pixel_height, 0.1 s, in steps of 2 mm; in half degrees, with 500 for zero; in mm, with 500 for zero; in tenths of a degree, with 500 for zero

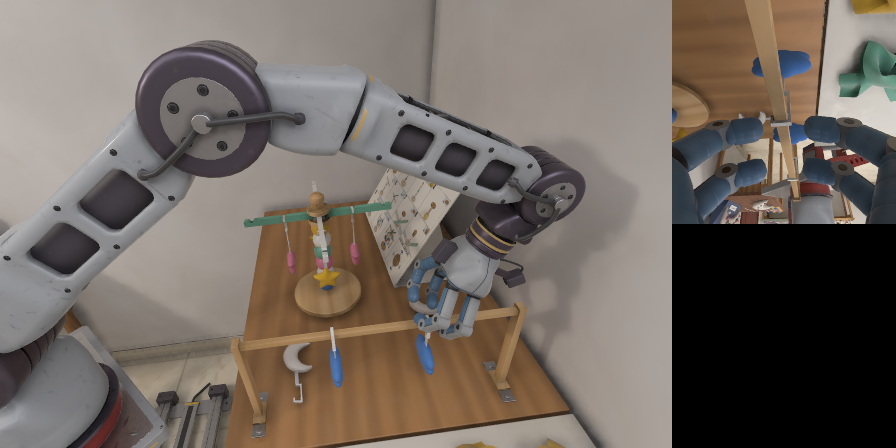R 106 416 376, -50 87 0, 1 0 -100, 28, tips 18 -22 130, 18 22 131, -18 22 131, -18 -22 130. Base. Camera 1382, -4 53 85, 100 8 0

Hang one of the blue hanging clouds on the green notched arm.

R420315481500498500499t500500500i500500500m500500500r500501500 B500500500
